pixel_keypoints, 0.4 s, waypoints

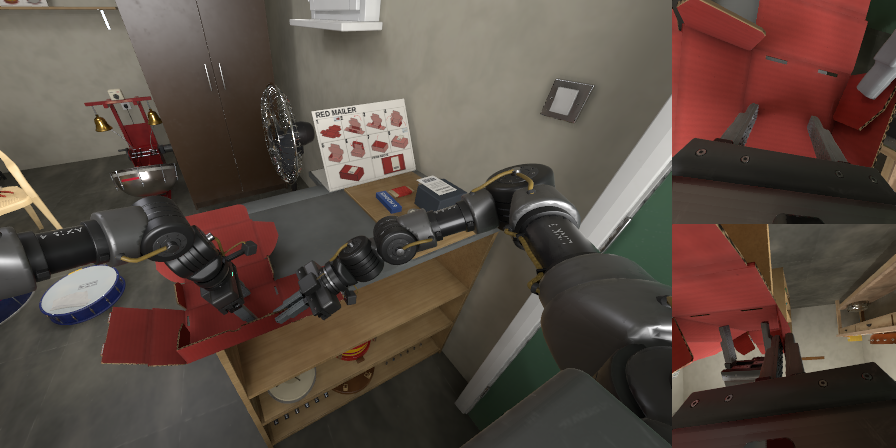R -116 192 577, -81 58 7, 41 65 -64, 6. L -206 188 634, 28 67 69, 42 56 -71, 70. Base. Camera 1416, 0 -79 -62

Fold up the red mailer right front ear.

R485576527441623510443633514 L383582510416645509409601508 B500500500
